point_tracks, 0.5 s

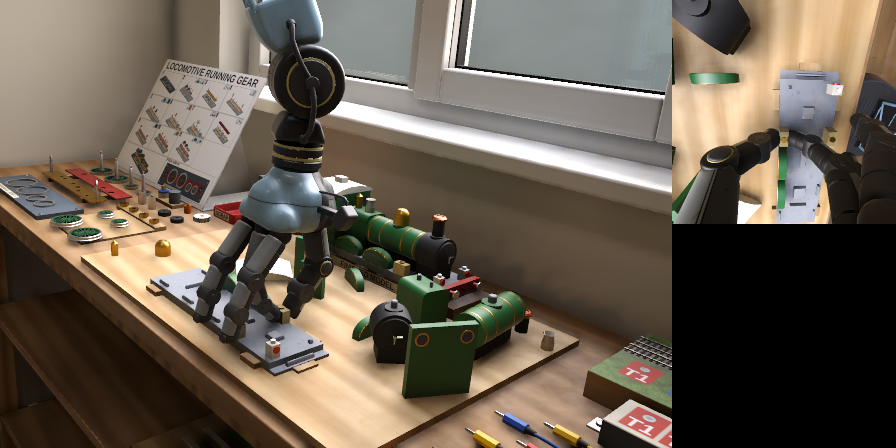R -68 100 824, -12 96 26, -75 9 -66, 7, tips 0 -16 175, 30 95 176, 0 14 177, -30 94 176. Camera 397, 7 -95 -30
0: (290.5, 210.8, 0.792)
1: (289.3, 300.7, 0.832)
2: (272.3, 304.3, 0.815)
3: (0.000, -0.016, 0.175)
4: (0.030, 0.095, 0.176)
5: (0.000, 0.014, 0.177)
6: (-0.030, 0.094, 0.176)

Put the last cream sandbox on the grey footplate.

0: (290.4, 212.2, 0.793)
1: (294.1, 300.9, 0.838)
2: (267.2, 306.6, 0.810)
3: (0.000, -0.024, 0.175)
4: (0.030, 0.110, 0.168)
5: (0.000, 0.023, 0.178)
6: (-0.030, 0.109, 0.168)
